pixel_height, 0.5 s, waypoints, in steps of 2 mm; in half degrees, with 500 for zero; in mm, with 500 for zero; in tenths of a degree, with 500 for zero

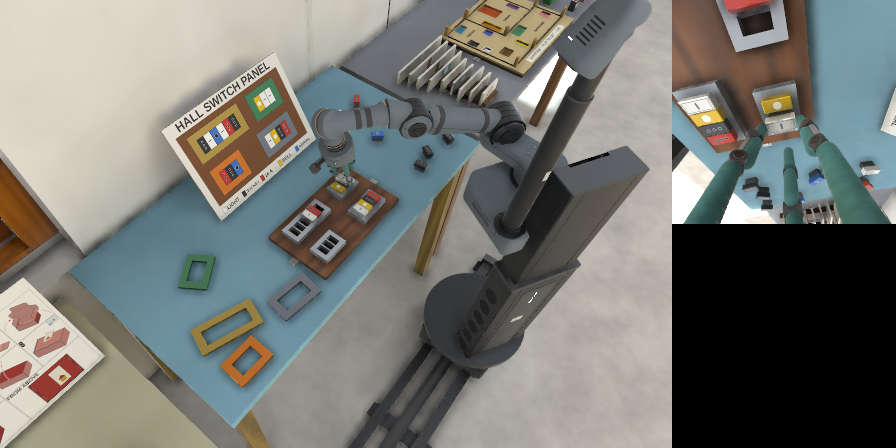R 46 1196 1028, 18 96 23, -98 15 16, 51. Base. Camera 2219, 1 82 57, 100 -1 0

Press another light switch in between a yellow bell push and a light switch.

R345174509500500500489 B500500500
